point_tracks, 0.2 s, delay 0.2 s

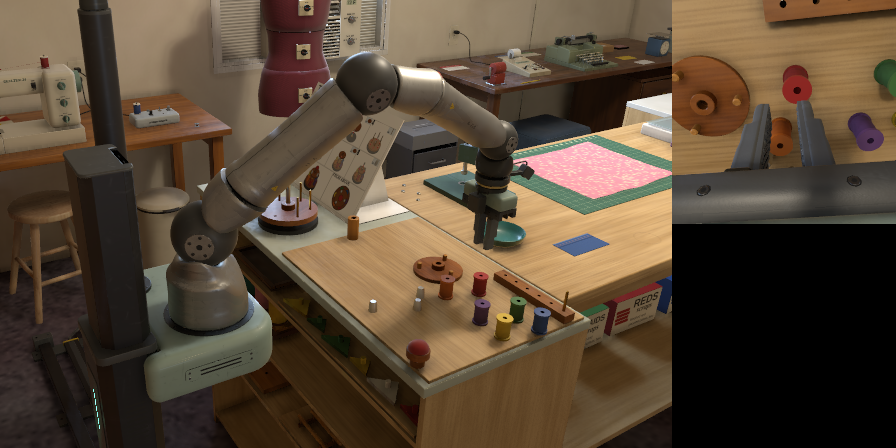R 310 35 1456, -3 90 44, 52 39 -76, 20. Base. Camera 786, 3 -90 -44
0: (490.0, 187.3, 1.403)
1: (476.3, 236.0, 1.471)
2: (489.2, 243.7, 1.441)
base: (0.000, 0.000, 0.000)

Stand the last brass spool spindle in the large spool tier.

0: (538.9, 200.7, 1.353)
1: (522.7, 250.6, 1.421)
2: (537.1, 258.8, 1.391)
